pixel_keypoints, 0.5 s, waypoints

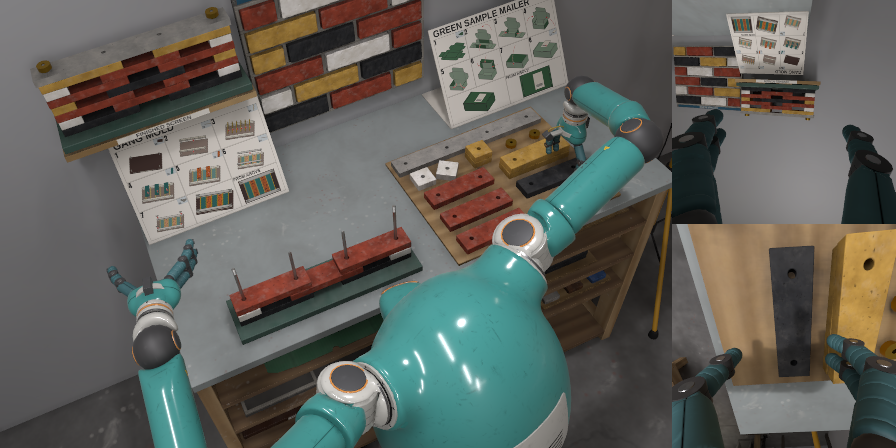R 612 -170 1819, 9 65 76, -39 -68 62, 94, tips 0 -56 146, 12 55 147, -12 55 147. L -338 69 1254, -25 -53 81, -96 28 -11, 126, tips 0 75 145, 12 -74 147, -12 -74 147. Base. Camera 1421, -10 -65 -76

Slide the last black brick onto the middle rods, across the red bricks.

R732381527738449525712408526t500500500i500501500m500500500 L319615500
